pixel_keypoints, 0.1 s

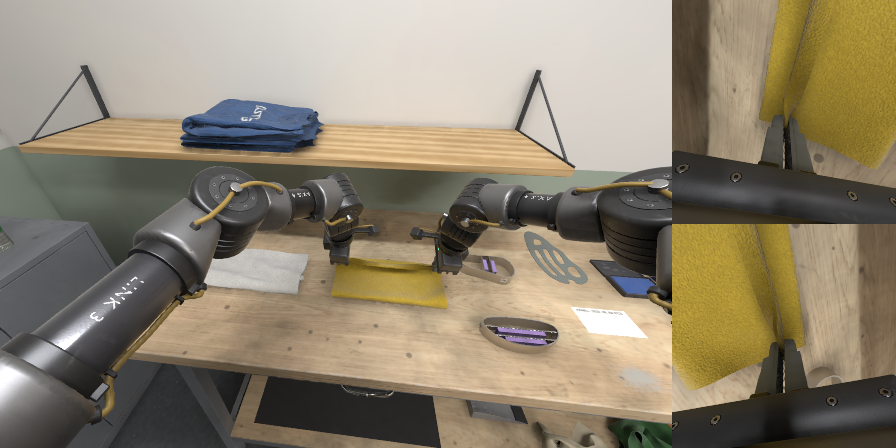R 281 118 762, 3 55 83, 11 -83 55, 4. L 20 101 788, 7 56 83, -11 83 -55, 4. Base. Head 6 34. Camera 733, 0 -82 -57

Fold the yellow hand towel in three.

R612532503599566506599558500 L504519502505554505506547499 B500500500
